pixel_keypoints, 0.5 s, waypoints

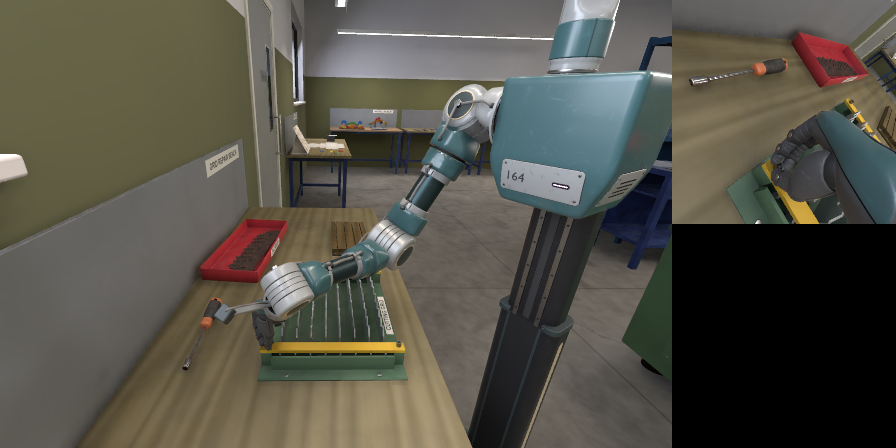R -151 256 672, -2 92 39, -49 -35 80, 0, tips 15 38 124, 23 54 125, 6 52 125, -10 43 56, -22 41 51. Base. Camera 553, 2 -93 -38

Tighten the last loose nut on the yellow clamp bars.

R425603499432678495428666503t500497500i500503500m500503500r500500500l500500500 B500500500
